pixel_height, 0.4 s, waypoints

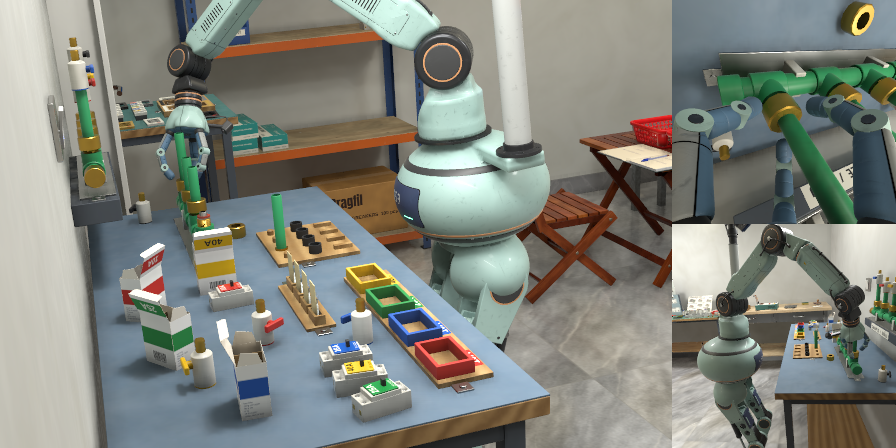R -364 464 1885, -7 89 -45, -13 -46 -88, 48, tips 0 -32 147, 28 16 147, -28 16 146. Base. Camera 574, -2 30 95, 100 8 0

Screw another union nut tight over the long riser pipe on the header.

R185176104494500501501t500500500i501501500m500500500 B500500500
